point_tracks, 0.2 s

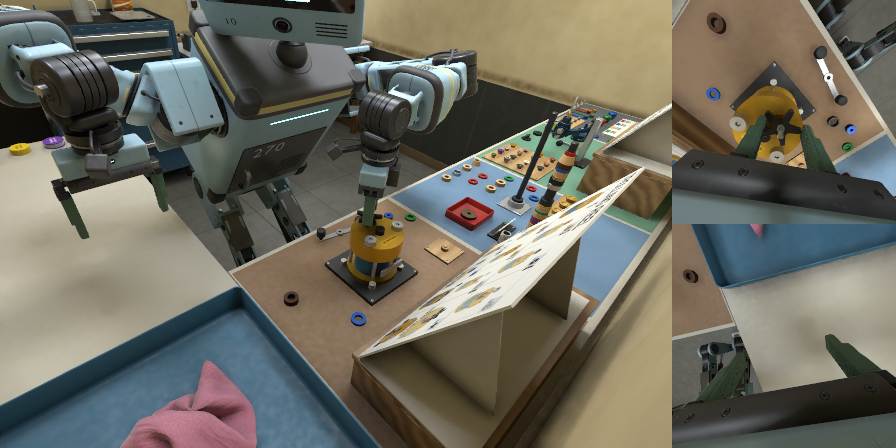R -342 -13 587, -6 79 61, -75 36 -55, 110. L 71 -25 756, -7 79 61, 24 -58 78, 48. Base. Camera 577, 6 -79 -61
0: (98.8, 146.2, 0.514)
1: (164.1, 201.3, 0.623)
2: (77.6, 229.7, 0.551)
10: (376.8, 159.1, 0.683)
11: (371.6, 202.1, 0.782)
12: (366.2, 220.3, 0.730)
base: (0.000, 0.000, 0.000)

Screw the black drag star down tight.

10: (377.8, 159.4, 0.682)
11: (378.1, 205.6, 0.773)
12: (361.6, 217.0, 0.737)
